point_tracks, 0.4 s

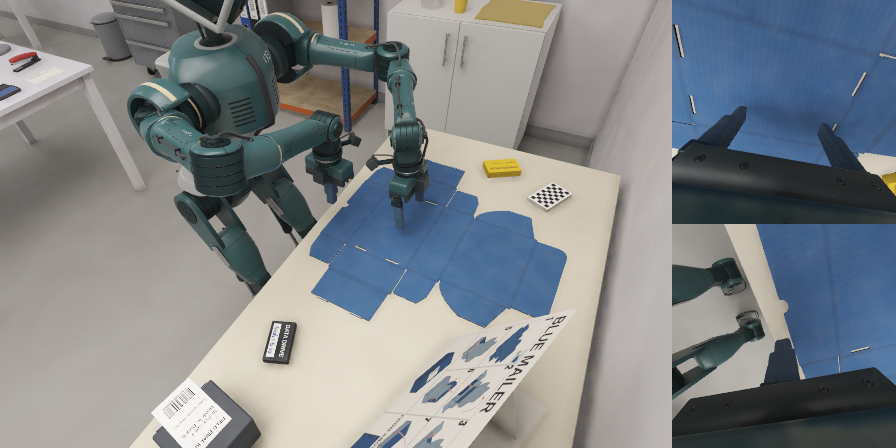R -11 -66 1064, 6 71 70, 81 38 -45, 0. L 183 -34 1036, 15 73 67, 54 -63 56, 100. Base. Camera 762, -6 -70 -71
0: (327.3, 158.3, 0.979)
1: (327.7, 195.7, 1.068)
2: (334.0, 198.4, 1.059)
10: (407.2, 169.6, 0.956)
11: (419.4, 194.8, 1.070)
12: (398.0, 224.5, 1.002)
base: (0.000, 0.000, 0.000)

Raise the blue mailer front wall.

0: (328.6, 168.9, 1.027)
1: (329.4, 203.8, 1.116)
2: (335.4, 206.5, 1.106)
10: (406.6, 183.1, 0.980)
11: (418.7, 206.5, 1.094)
12: (397.9, 236.2, 1.026)
